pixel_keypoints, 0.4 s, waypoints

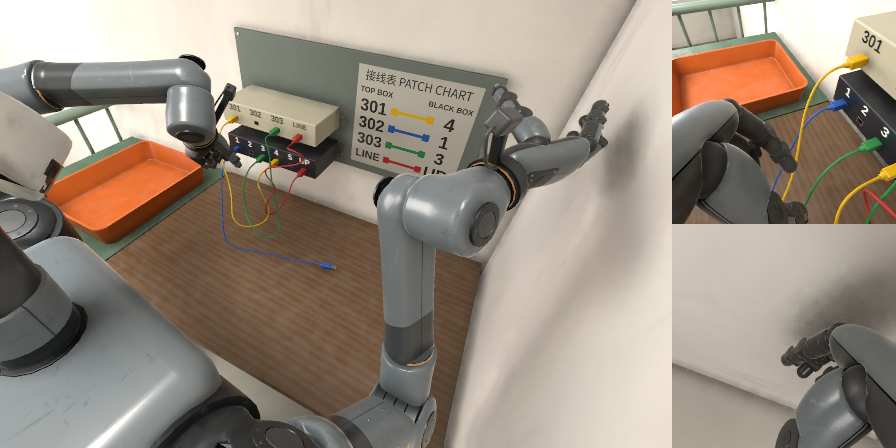R 267 -149 404, 24 -82 52, 97 26 -4, 96, tips 17 -13 122, 29 106 123, 6 107 125, -18 107 121. L -249 -147 743, 37 36 86, 85 25 -47, 14, tips 17 -25 123, 25 -68 125, 6 -44 75, -13 -40 67. Base. Camera 733, 5 -73 -68

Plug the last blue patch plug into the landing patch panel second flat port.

R720428499t500500500 L404443603440493559433482574t500500500i500500500m500500500r500500500 B500500500
